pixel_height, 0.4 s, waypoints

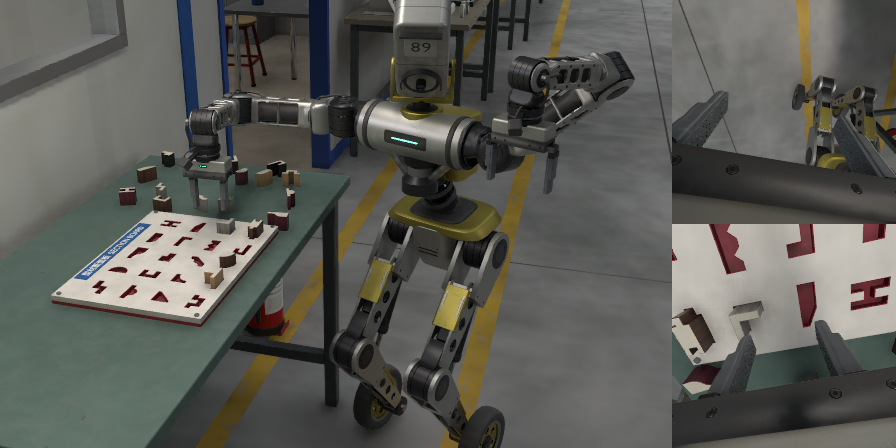R -315 822 1873, 0 100 0, -97 0 26, 63. L 352 613 1503, 0 100 0, -80 0 60, 110. Base. Camera 907, 0 42 91, 100 1 0

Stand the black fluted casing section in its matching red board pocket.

R209179085500497500500 L518179294500500500500
